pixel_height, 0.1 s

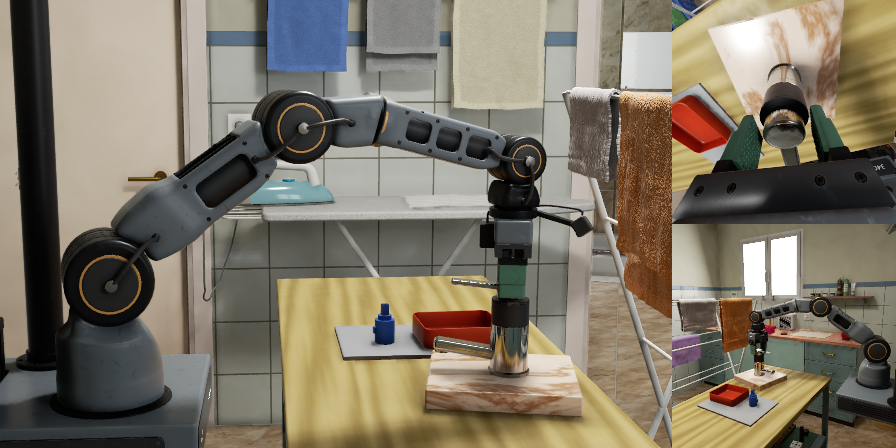R 260 327 1424, 0 100 0, -14 0 -99, 56. Base. Camera 493, 0 16 99, 100 0 0

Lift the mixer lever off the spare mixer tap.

R510286163500499500500 B500500500
